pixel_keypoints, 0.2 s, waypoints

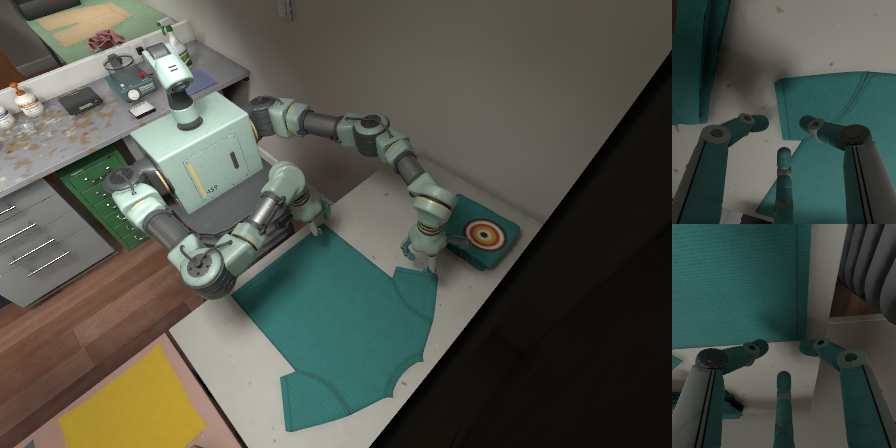R -55 -5 1046, 27 44 86, -18 -85 49, 41, tips 0 -29 147, 25 14 147, -25 14 147. L 235 94 943, 9 59 80, 16 78 -60, 42, tips 0 29 147, 25 -14 147, -25 -14 147. Base. Camera 901, -6 -62 -78

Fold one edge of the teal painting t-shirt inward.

R469468512485507514481485510t500500500i500501500m500501500 L591519508590572505582540510i500500500m500500500 B500500500
